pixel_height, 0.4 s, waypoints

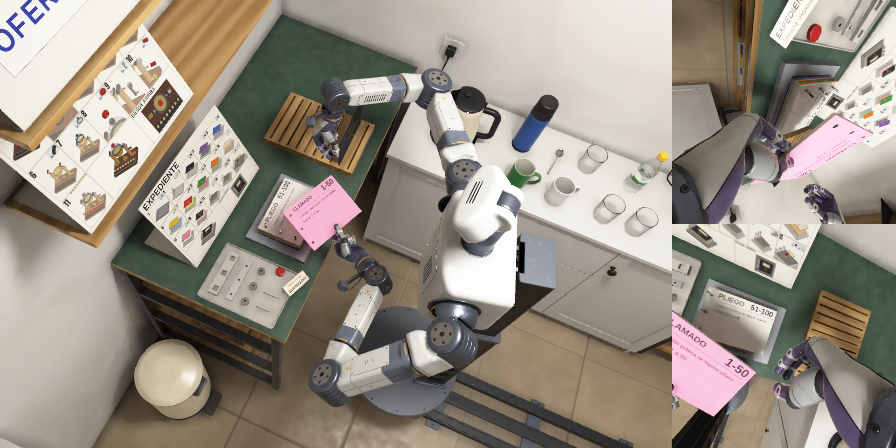R 132 1458 988, 46 76 -46, -61 64 46, 10, tips 14 34 124, 24 59 125, 6 60 125, -10 40 66, -21 39 60. L 150 1542 772, -43 -27 86, 21 -96 -19, 0, tips 14 -38 124, 24 -51 126, 6 -52 124, -10 -43 56, -22 -42 50. Camera 1703, 9 89 45, 100 -10 0

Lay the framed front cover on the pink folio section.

R345127225528481537499t500500500i500499500m500500500r500500500l500500499 L316213130487470471500t507458475i492526486m499518489r500500500l500500500
